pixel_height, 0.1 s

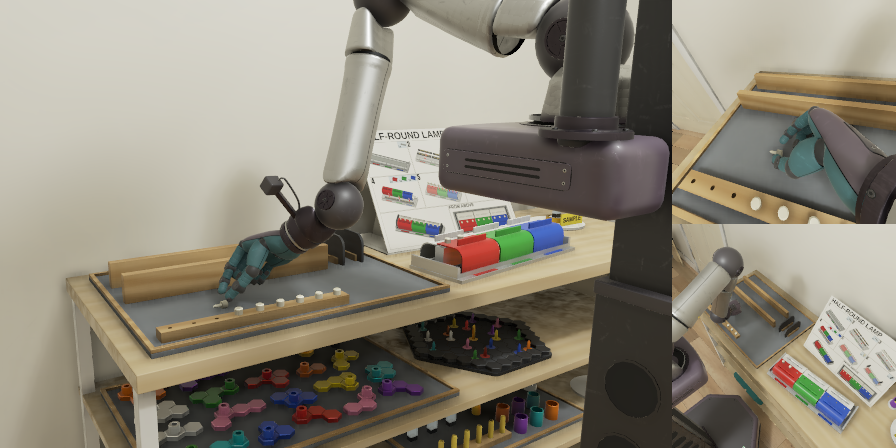R -175 330 969, -55 77 -32, -50 0 86, 10, tips 15 29 125, 15 65 125, 6 44 74, -10 40 66, -21 39 59. Base. Camera 369, 0 22 98, 100 -1 0

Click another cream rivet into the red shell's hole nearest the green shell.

R227289039500500500499t500500500i500500500m500500500r500501500l501500499 B500500500
